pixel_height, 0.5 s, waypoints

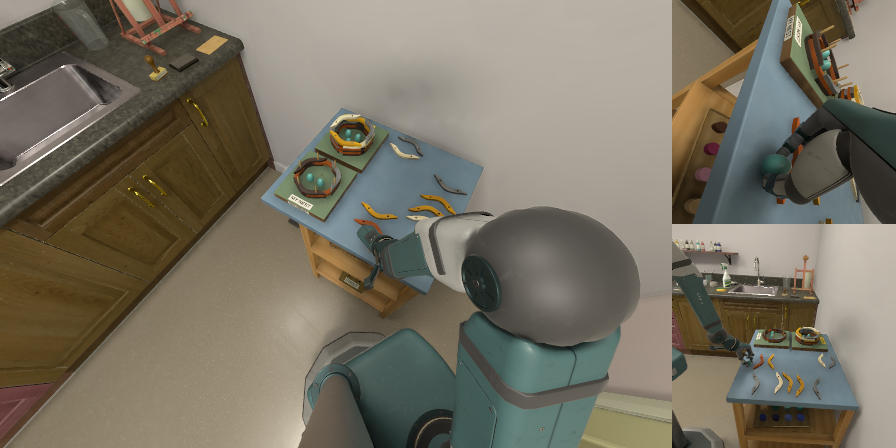R 114 720 299, 28 94 19, -56 0 83, 10, tips 15 29 124, 15 65 125, 7 43 71. Base. Head 62 63. Camera 740, 0 89 45, 100 0 0

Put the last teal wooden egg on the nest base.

R369228066500499500490t500504499i500496499m500500498
